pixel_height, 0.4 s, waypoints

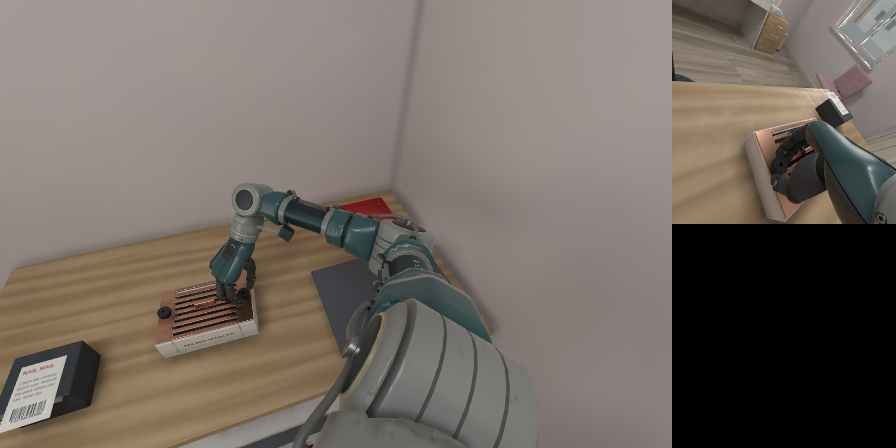R -215 611 409, 1 100 0, -56 1 -83, 24, tips 15 27 124, 24 67 126, 6 66 125, -10 42 56, -22 41 51. Base. Head -64 44. Camera 693, 0 69 72, 100 0 0

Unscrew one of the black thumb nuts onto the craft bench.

R242290082501597501511t500496500i499507499m500506500r500499508l501498507 B500500500
